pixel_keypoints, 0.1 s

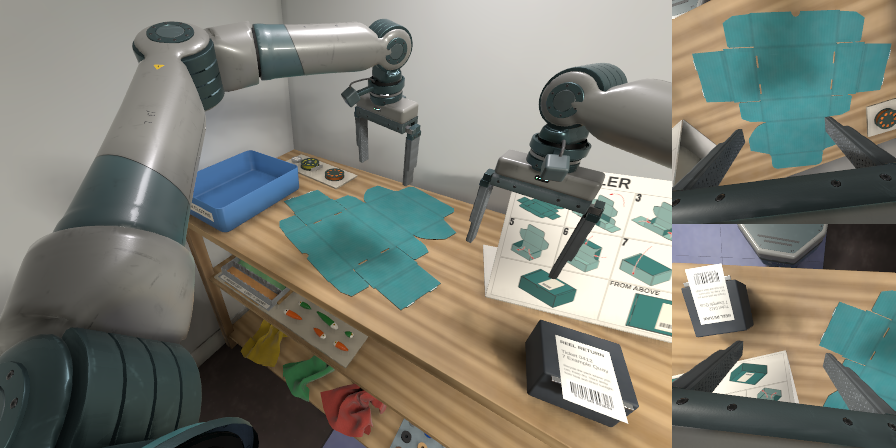R 309 47 536, 0 81 59, -74 -39 54, 128. L 115 -134 720, 10 70 71, -65 -49 57, 128. Base. Head 42 36. Camera 539, 0 -80 -59

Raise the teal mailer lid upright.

R699451501 L548343501525397501572433500 B515558490
